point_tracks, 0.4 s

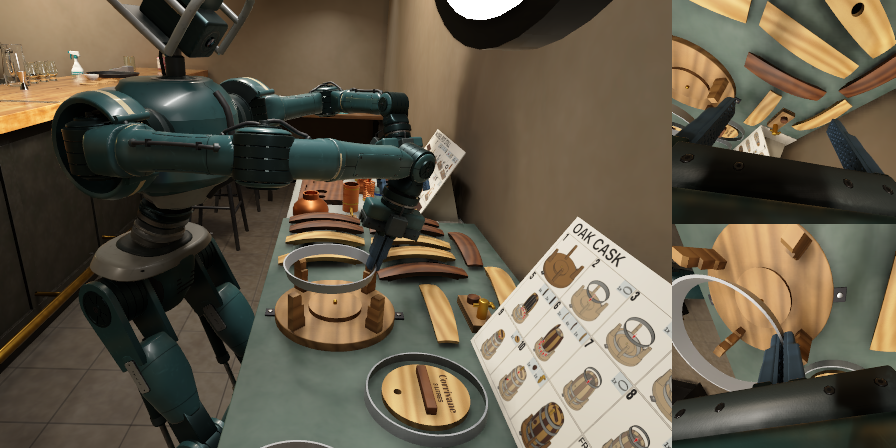R 74 76 913, -32 89 32, 94 25 24, 3. L 170 -90 1156, 13 99 -4, 92 -11 37, 110. Base. Camera 531, 4 -93 -36
0: (395.3, 206.2, 0.875)
1: (367.7, 260.7, 0.910)
2: (378.3, 263.4, 0.915)
10: (397.3, 138.7, 1.161)
11: (426.5, 184.6, 1.180)
12: (380.5, 188.7, 1.132)
base: (0.000, 0.000, 0.000)

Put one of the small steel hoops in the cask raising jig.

0: (401.4, 206.6, 0.895)
1: (374.0, 258.8, 0.935)
2: (383.6, 261.7, 0.937)
10: (397.3, 138.7, 1.161)
11: (426.4, 184.6, 1.180)
12: (380.5, 188.7, 1.132)
